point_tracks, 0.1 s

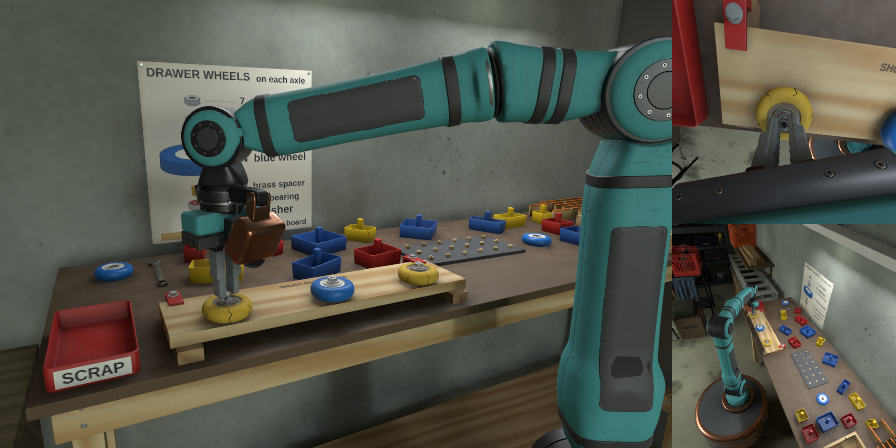R -166 95 694, -1 97 23, 68 -16 71, 12. Base. Camera 345, 1 -97 -24
0: (221.9, 208.2, 0.666)
1: (216.3, 288.4, 0.683)
2: (234.2, 282.9, 0.705)
base: (0.000, 0.000, 0.000)

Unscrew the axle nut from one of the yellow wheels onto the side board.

0: (227.1, 201.8, 0.669)
1: (224.8, 280.9, 0.689)
2: (235.9, 277.6, 0.704)
